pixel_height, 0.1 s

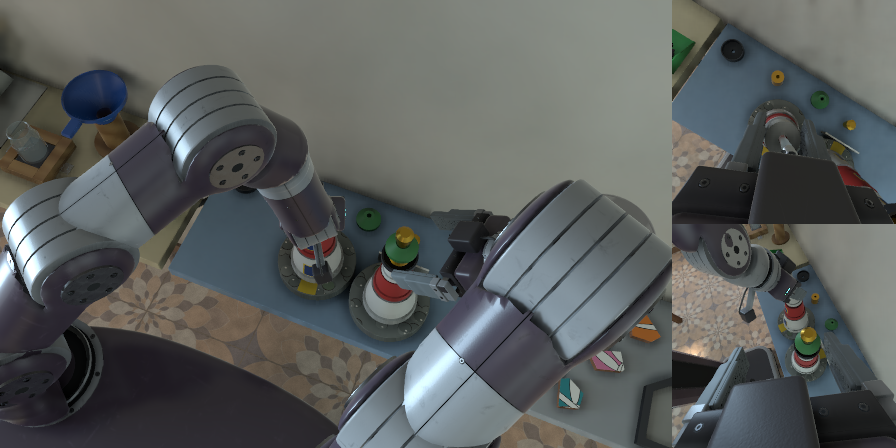R 119 734 334, -61 69 40, 55 0 83, 92. L -32 889 477, -1 85 52, 100 1 0, 42. Base. Camera 1098, 0 89 45, 100 0 0

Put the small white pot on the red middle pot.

R422249364500500500500 L313210202500500500486 B500500500
